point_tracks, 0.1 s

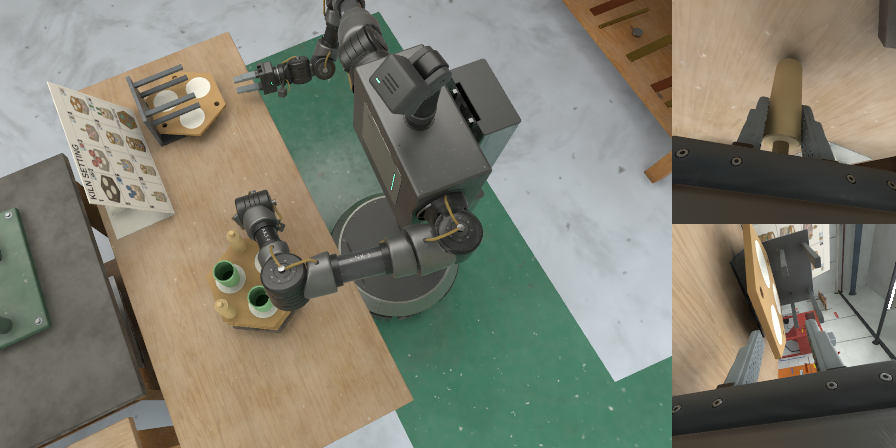R -320 -457 1667, -97 25 -7, -2 -33 -94, 47. L -263 -35 1517, -29 3 96, -69 69 -23, 33. Base. Camera 1495, -2 -33 -94
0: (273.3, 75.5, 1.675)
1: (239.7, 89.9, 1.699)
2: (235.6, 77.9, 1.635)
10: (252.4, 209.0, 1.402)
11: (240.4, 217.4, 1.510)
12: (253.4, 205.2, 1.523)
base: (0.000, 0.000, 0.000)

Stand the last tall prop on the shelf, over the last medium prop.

0: (273.4, 75.4, 1.675)
1: (239.9, 89.8, 1.699)
2: (235.8, 77.8, 1.635)
10: (249.0, 203.2, 1.358)
11: (238.6, 210.6, 1.469)
12: (249.8, 200.6, 1.478)
